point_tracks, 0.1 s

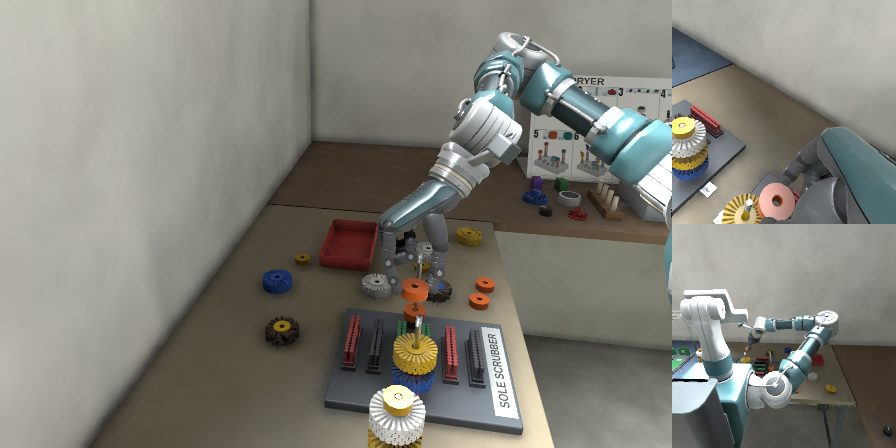R 98 78 621, 2 99 10, -100 3 -9, 19, tips 15 20 125, 15 63 126, 6 45 66, -10 41 59, -22 41 53. Base. Camera 538, 1 -89 -45
0: (409.1, 191.2, 0.609)
1: (424.4, 282.2, 0.622)
2: (395.0, 283.4, 0.619)
3: (0.015, 0.020, 0.125)
4: (0.015, 0.063, 0.126)
5: (0.006, 0.045, 0.066)
6: (-0.010, 0.041, 0.059)
7: (-0.022, 0.041, 0.053)
base: (0.000, 0.000, 0.000)

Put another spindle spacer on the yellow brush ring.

0: (410.8, 194.8, 0.601)
1: (420.9, 287.3, 0.613)
2: (402.6, 288.1, 0.611)
3: (0.016, 0.029, 0.124)
4: (0.016, 0.055, 0.124)
7: (-0.021, 0.040, 0.053)
